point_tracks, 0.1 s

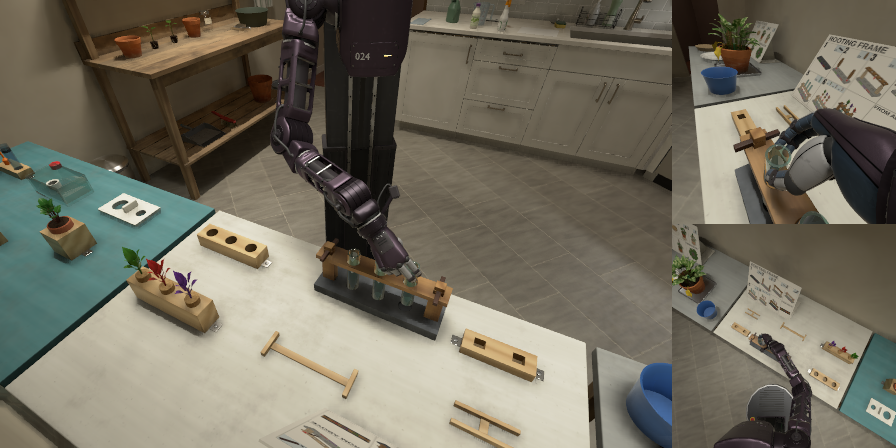R 162 96 748, 55 56 62, 22 62 -75, 24, tips 13 22 104, 20 58 105, 5 58 105, -9 36 47, -19 35 43. Base. Camera 724, 0 -75 -66
0: (384.4, 237.8, 0.673)
1: (406.1, 260.2, 0.764)
2: (414.0, 274.6, 0.731)
3: (0.013, 0.022, 0.104)
4: (0.020, 0.058, 0.105)
5: (0.005, 0.058, 0.105)
6: (-0.009, 0.036, 0.047)
7: (-0.019, 0.035, 0.043)
base: (0.000, 0.000, 0.000)

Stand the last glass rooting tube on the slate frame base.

0: (383.7, 243.1, 0.683)
1: (406.5, 267.1, 0.769)
2: (411.6, 276.7, 0.747)
3: (0.014, 0.034, 0.101)
4: (0.019, 0.052, 0.103)
5: (0.005, 0.053, 0.104)
6: (-0.009, 0.035, 0.047)
7: (-0.018, 0.035, 0.043)
